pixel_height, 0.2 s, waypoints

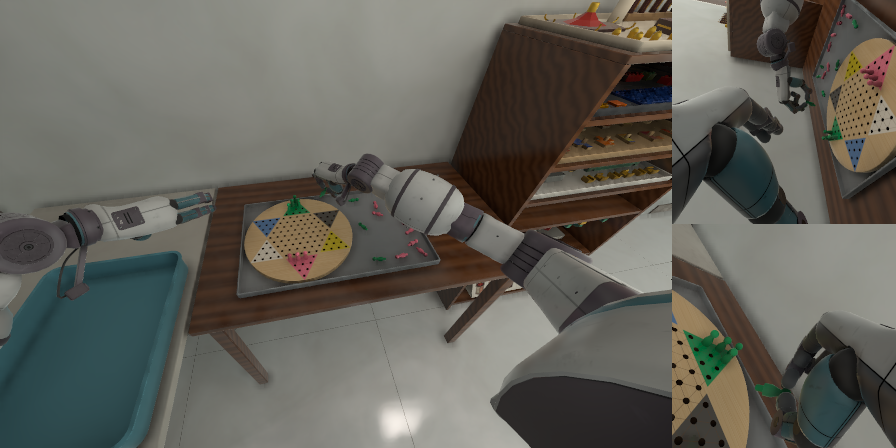R -35 569 718, -10 91 40, -72 -34 61, 0, tips 24 43 134, 27 71 136, 9 56 79. L -373 418 422, -11 66 75, -92 22 -32, 119, tips 21 14 152, 30 -130 154, 6 -130 154. Base. Camera 684, 0 72 69, 100 0 0

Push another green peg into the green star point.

R315188116518463487501t501511495i502490494m500500500 L179216266500500500500t500500500i500500500m500500500 B500500500
